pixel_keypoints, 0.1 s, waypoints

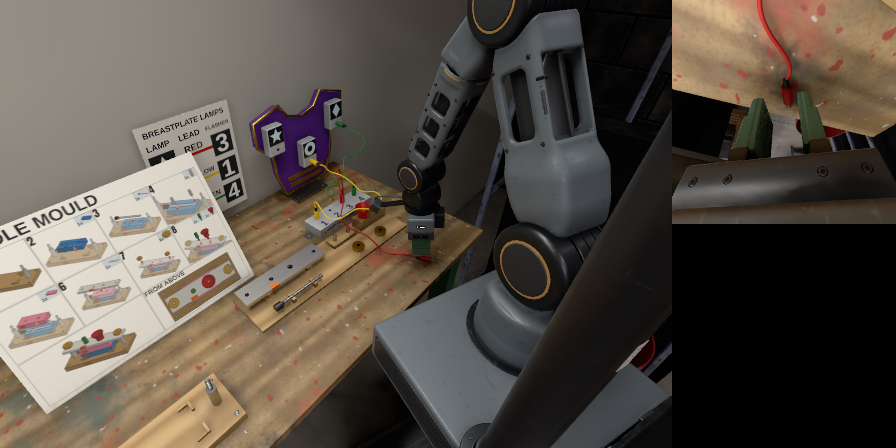R 193 44 829, 14 78 60, 19 -62 76, 28. Base. Camera 618, -2 -77 -63

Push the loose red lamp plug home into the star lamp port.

R583469508582543508583521508 B500500500
